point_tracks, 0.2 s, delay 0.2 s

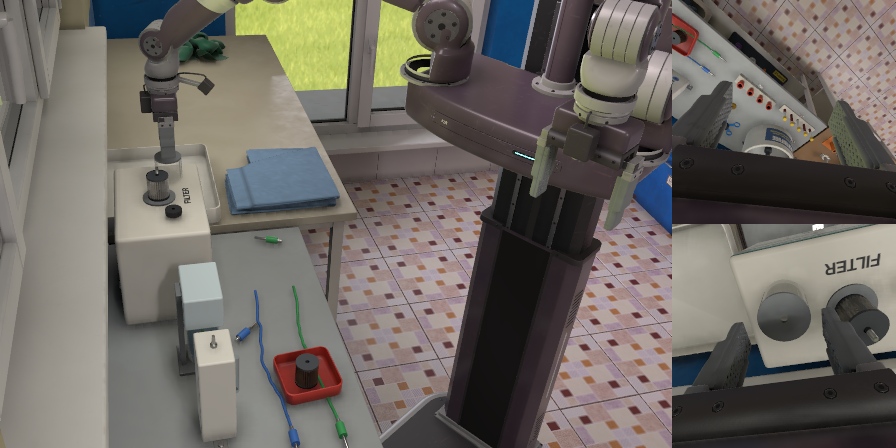R -354 -169 1521, -6 83 56, 25 56 -79, 70. L 307 -29 931, -6 83 55, 73 41 -54, 94. Base. Camera 1019, 6 -83 -55
0: (161.9, 89.1, 1.454)
1: (164.6, 132.5, 1.557)
2: (167.3, 152.6, 1.485)
10: (599.0, 114.7, 0.864)
11: (616.4, 218.4, 0.900)
12: (535.4, 183.0, 0.962)
base: (0.000, 0.000, 0.000)

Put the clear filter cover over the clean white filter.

0: (162.7, 106.4, 1.475)
1: (165.2, 148.1, 1.578)
2: (167.9, 168.7, 1.507)
10: (598.6, 114.5, 0.865)
11: (616.0, 218.2, 0.900)
12: (535.1, 182.8, 0.962)
